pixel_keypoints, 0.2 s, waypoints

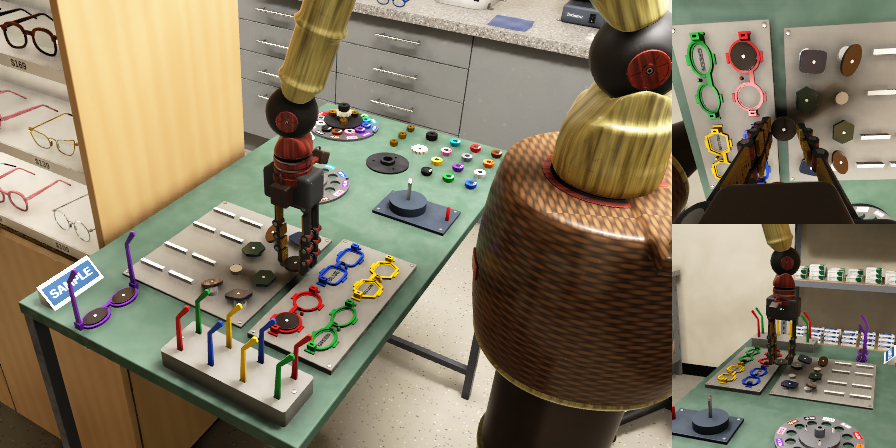R -73 56 1187, -2 83 55, -86 -29 41, 40. Base. Camera 754, 3 -83 -55

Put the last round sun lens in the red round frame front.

R463484464480579466453565465
